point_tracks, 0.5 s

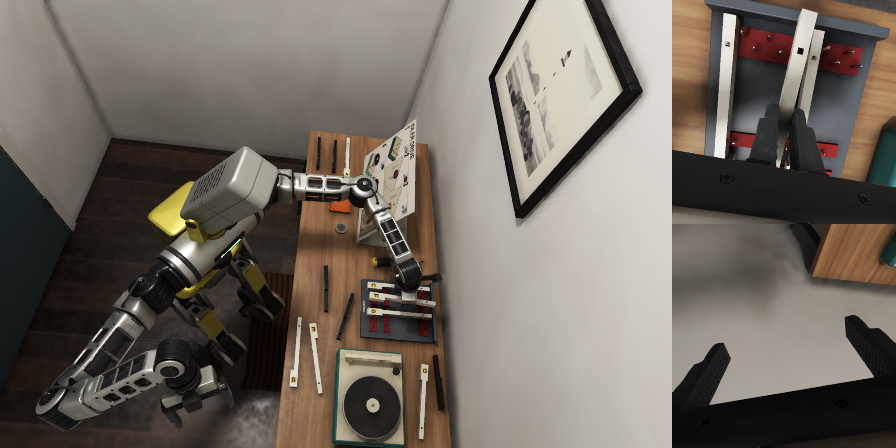R -302 430 980, 12 78 61, 93 -31 20, 110. L 242 248 1407, 14 53 83, -12 85 -52, 11. Base. Camera 1404, 11 -51 -85
0: (186.1, 381.4, 0.907)
1: (175.2, 421.7, 0.967)
2: (231.4, 399.4, 0.993)
10: (408.3, 282.9, 1.307)
11: (408.2, 302.6, 1.399)
12: (408.4, 293.7, 1.415)
base: (0.000, 0.000, 0.000)

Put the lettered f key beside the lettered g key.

0: (186.0, 381.2, 0.907)
1: (175.1, 421.6, 0.967)
2: (231.4, 399.2, 0.993)
10: (407.2, 287.6, 1.327)
11: (407.5, 304.5, 1.423)
12: (407.2, 298.8, 1.433)
